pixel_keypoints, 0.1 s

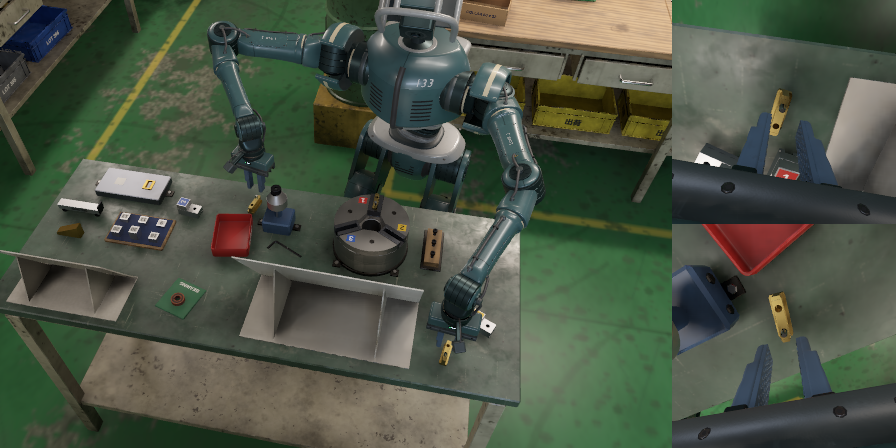R -228 -110 1757, -1 67 75, -91 -31 27, 25. L 257 275 1425, -1 65 76, -96 -23 18, 26. Base. Camera 1326, 1 -66 -75

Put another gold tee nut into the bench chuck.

R416404508427454508413447508 L618634500 B500500500
